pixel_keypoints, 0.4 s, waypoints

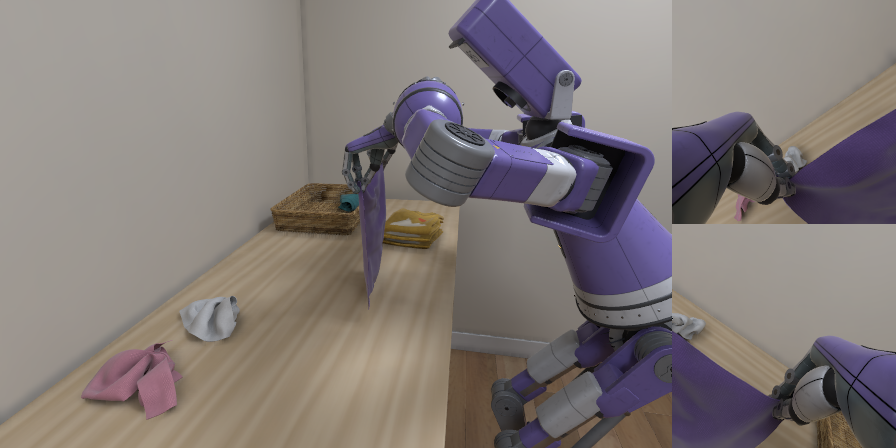R 115 -153 1173, -14 93 34, -95 -22 22, 0, tips 14 43 125, 27 48 125, 5 52 126, -12 47 122. L 50 -81 955, -14 93 34, 95 22 -21, 0, tips 14 -42 125, 25 -47 125, 4 -48 125, -13 -47 122. Base. Camera 1333, -3 -95 -30

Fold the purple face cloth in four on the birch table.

R546374519t503524490i493488495m500492496r500500500 L525396518t503477491i495511495m500506497r500500500 B500500500
